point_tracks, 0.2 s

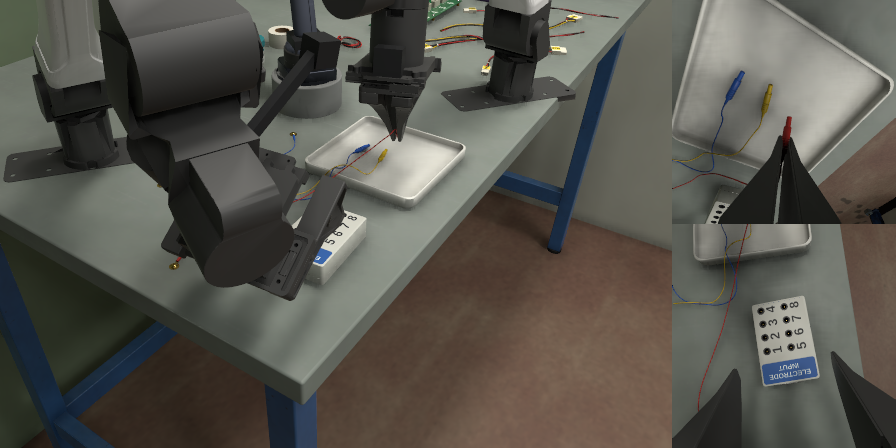R -32 -19 555, 27 40 88, 87 29 -40, 75. L 73 -109 724, -3 89 46, 96 15 -23, 5. Camera 1245, 1 -80 -60
0: (246.9, 131.9, 0.450)
1: (256.2, 188.3, 0.574)
2: (345.3, 217.1, 0.536)
10: (404.9, 24.3, 0.670)
11: (407.2, 131.2, 0.722)
12: (386.6, 128.8, 0.727)

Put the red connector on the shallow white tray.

0: (247.3, 107.6, 0.440)
1: (256.4, 170.2, 0.564)
2: (347.2, 198.5, 0.527)
10: (407.4, 40.9, 0.674)
11: (406.9, 141.9, 0.737)
12: (390.8, 139.3, 0.743)
